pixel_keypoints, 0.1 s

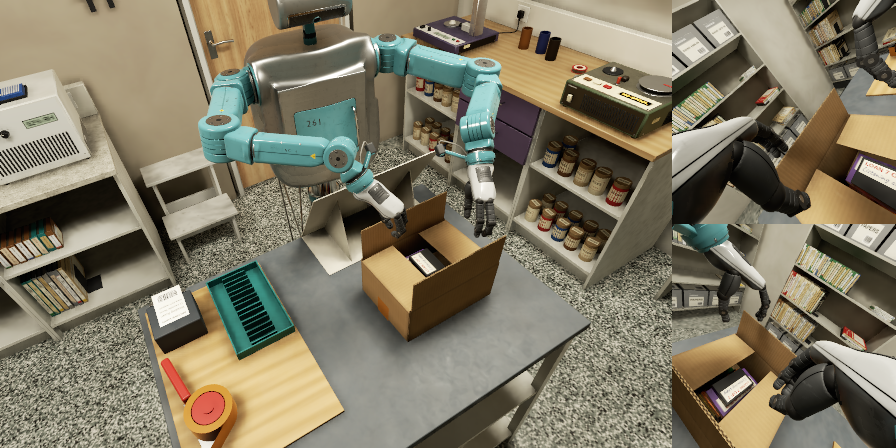R 136 6 992, 24 60 76, 67 46 -58, 8, tips 15 36 124, 21 59 126, 4 58 126. L 329 -4 998, 1 83 56, -10 -55 83, 64, tips 15 -8 125, 21 -86 125, 4 -87 125. Base. Camera 972, -7 -72 -69

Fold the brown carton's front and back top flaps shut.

R543442525549477531559487529t501501500i500500500m500501501 L646440488629496487638526476t500502500i500499500m500501500 B500500500
